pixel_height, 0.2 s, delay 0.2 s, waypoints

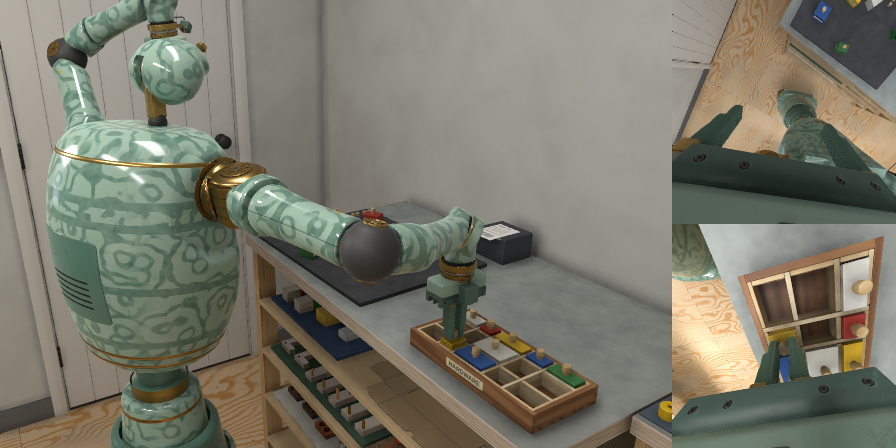R 226 610 1047, 0 100 -1, 86 0 50, 13. L -404 195 1527, 6 100 7, 78 0 -63, 110. Base. Camera 680, 0 34 94, 100 1 0

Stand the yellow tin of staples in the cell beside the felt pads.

R453333064500499500487 L173086485 B500500500
